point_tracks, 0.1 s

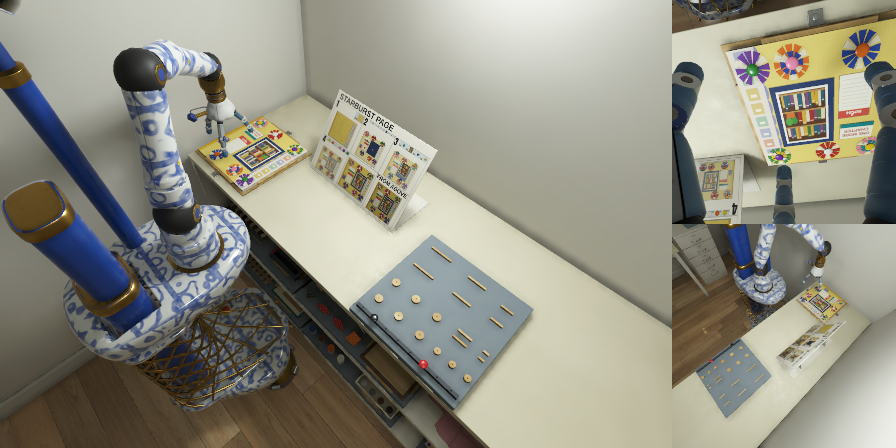R -363 -292 1253, 0 62 79, -5 -79 61, 142, tips 0 -80 147, 70 40 147, -70 41 147. Base. Camera 983, 0 -62 -79
0: (218.3, 105.4, 1.158)
1: (224.1, 152.4, 1.203)
2: (230.0, 121.4, 1.302)
3: (0.000, -0.080, 0.147)
4: (0.070, 0.040, 0.147)
5: (-0.070, 0.041, 0.147)
base: (0.000, 0.000, 0.000)

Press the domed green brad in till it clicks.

0: (215.3, 98.3, 1.148)
1: (221.2, 146.0, 1.192)
2: (227.4, 115.3, 1.292)
3: (0.000, -0.081, 0.147)
4: (0.071, 0.041, 0.147)
5: (-0.071, 0.041, 0.147)
